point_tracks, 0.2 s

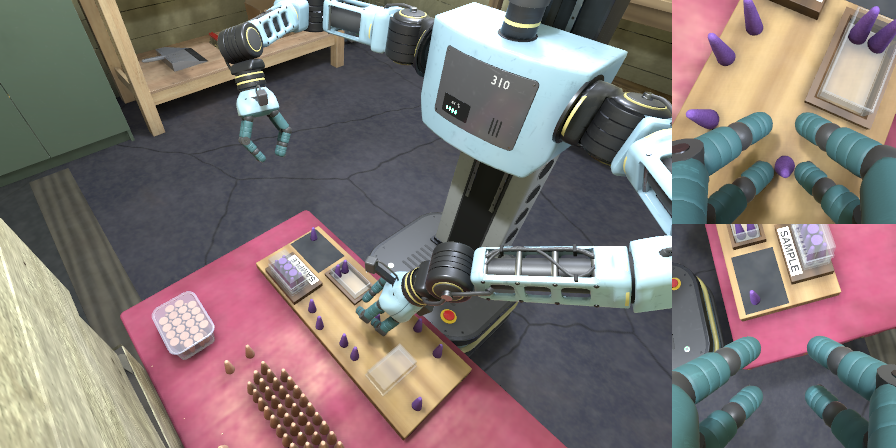R -145 -156 832, 20 92 33, -91 30 -28, 28, tips 19 -22 131, 19 22 131, -19 22 131, -19 -23 131. L 69 163 727, -45 42 79, 45 -66 61, 13, tips 19 15 131, 19 -15 131, -19 -15 131, -19 15 131. Base. Camera 710, 0 -68 -73
0: (253.7, 94.8, 0.793)
1: (279.2, 148.9, 0.839)
2: (258.0, 154.4, 0.825)
3: (0.019, -0.022, 0.131)
4: (0.019, 0.022, 0.131)
5: (-0.019, 0.022, 0.131)
6: (-0.019, -0.023, 0.131)
10: (409.2, 290.8, 0.633)
11: (374.7, 301.7, 0.737)
12: (367.8, 315.5, 0.717)
13: (0.019, 0.015, 0.131)
14: (0.019, -0.015, 0.131)
15: (-0.019, -0.015, 0.131)
16: (-0.019, 0.015, 0.131)
base: (0.000, 0.000, 0.000)

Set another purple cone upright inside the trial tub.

0: (253.7, 94.9, 0.793)
1: (279.2, 148.9, 0.839)
2: (258.1, 154.4, 0.825)
6: (-0.019, -0.022, 0.131)
10: (409.1, 290.3, 0.634)
11: (373.6, 303.3, 0.735)
12: (368.9, 312.9, 0.721)
13: (0.019, 0.009, 0.131)
14: (0.019, -0.009, 0.131)
15: (-0.019, -0.009, 0.131)
16: (-0.019, 0.010, 0.131)
